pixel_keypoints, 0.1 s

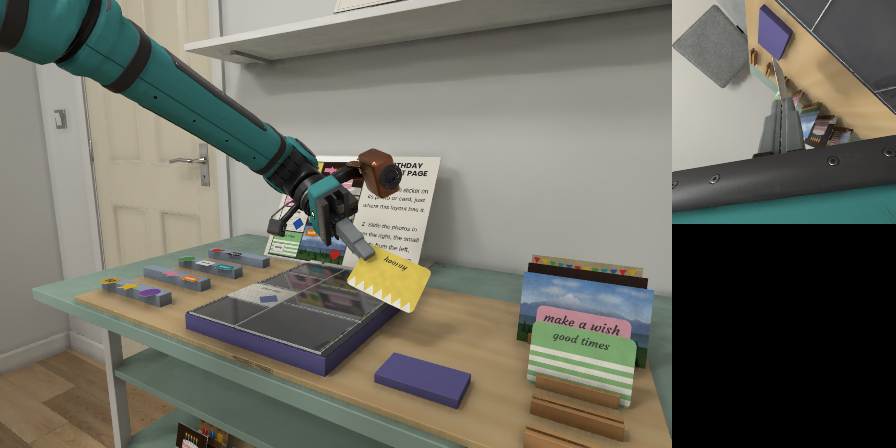R 44 43 600, 57 65 -50, 3 59 81, 0. Camera 288, 0 -98 -19

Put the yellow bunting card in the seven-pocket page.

R464461592498525597497537592
